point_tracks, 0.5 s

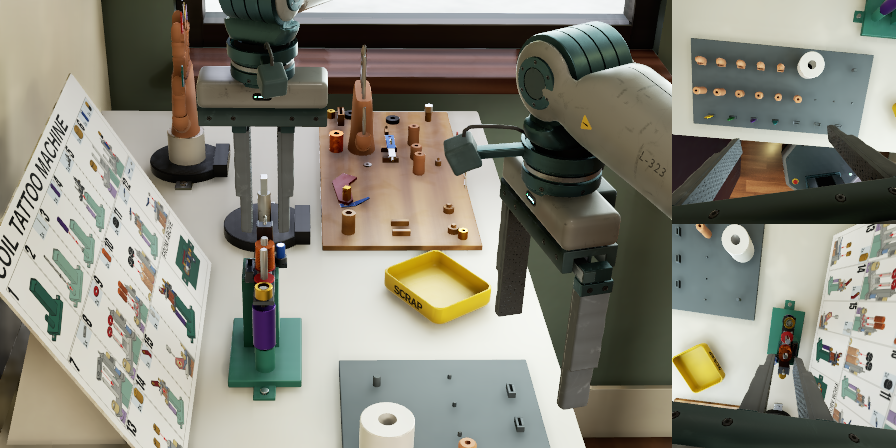R -76 -7 1202, -2 86 50, -100 0 -3, 28. L 180 107 992, -1 86 50, -26 -49 83, 128. Base. Camera 767, 1 -86 -50
0: (262.6, 114.7, 1.142)
1: (286.6, 216.9, 1.203)
2: (242.3, 216.7, 1.202)
10: (553.3, 227.3, 0.932)
11: (506.5, 298.5, 1.054)
12: (574.8, 395.7, 0.930)
base: (0.000, 0.000, 0.000)

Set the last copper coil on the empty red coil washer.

0: (275.3, 75.0, 1.199)
1: (297.6, 176.3, 1.256)
2: (256.5, 172.0, 1.264)
10: (553.0, 227.1, 0.932)
11: (506.3, 298.3, 1.054)
12: (574.6, 395.4, 0.931)
